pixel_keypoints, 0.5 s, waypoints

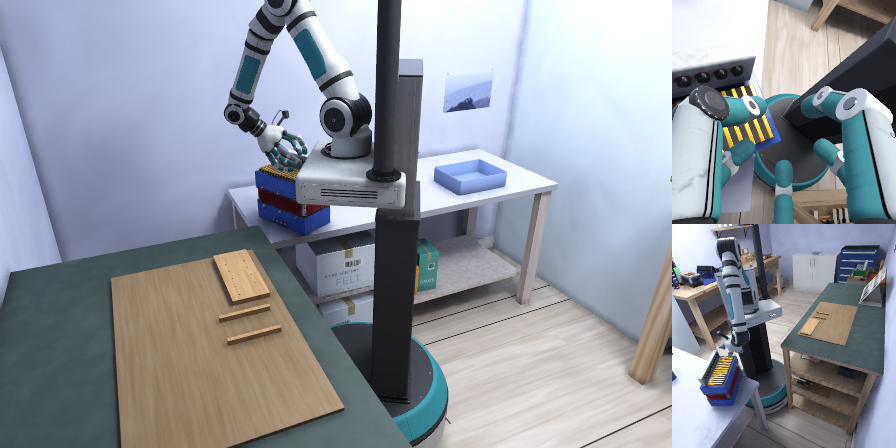R -136 -222 1721, 73 57 38, -20 71 -67, 60, tips 0 -38 147, 36 -12 147, 22 31 147, -23 31 147, -36 -12 147. Base. Camera 1510, -1 -90 -44

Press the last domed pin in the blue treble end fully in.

R465338524477385521469393519t500501500i500500500m500500500r500500500l500500500 B500500500
